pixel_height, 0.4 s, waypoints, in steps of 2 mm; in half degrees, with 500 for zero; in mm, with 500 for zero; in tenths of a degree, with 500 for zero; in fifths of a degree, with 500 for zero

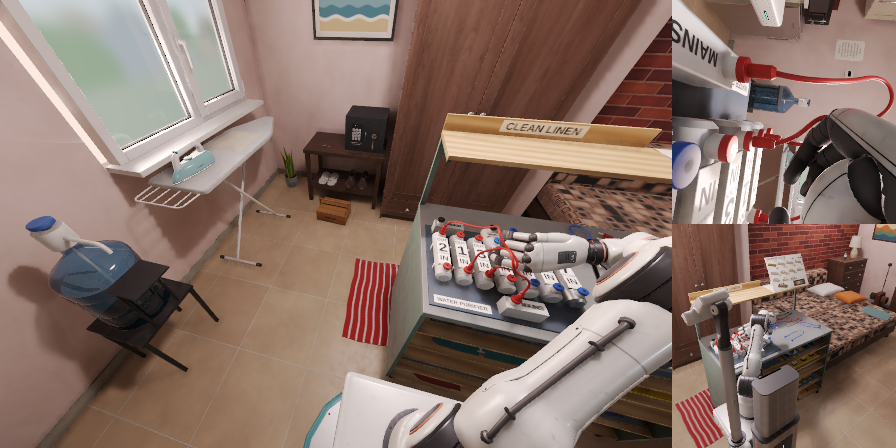R 512 556 466, -40 52 75, -91 -11 -41, 16, tips 24 40 154, 24 92 156, 9 62 106, -14 57 94, -30 55 85. Base. Head 14 43. Camera 1541, 0 69 73, 100 0 0

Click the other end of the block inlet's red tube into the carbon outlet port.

R515259495499499500501t500500500i500501501m499500500r500500500l501500500 B500500500
